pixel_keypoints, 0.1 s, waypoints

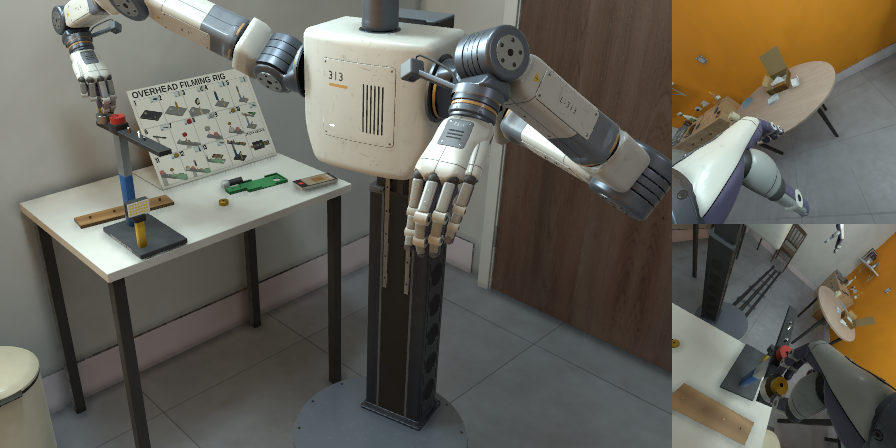R -570 -288 1761, 0 89 45, 59 36 -72, 29, tips 15 25 124, 24 69 125, 6 69 125, -10 41 64, -21 39 59. L 127 1 912, 0 90 45, 53 -38 76, 96, tips 15 12 123, 21 -106 124, 4 -106 125, -13 -107 122, -28 -104 102. Base. Camera 841, 0 -90 -45

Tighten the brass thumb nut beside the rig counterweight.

R262252500262322497275327503t500500500i500500500m500500500r500500500l500500500 L604366500 B500500500
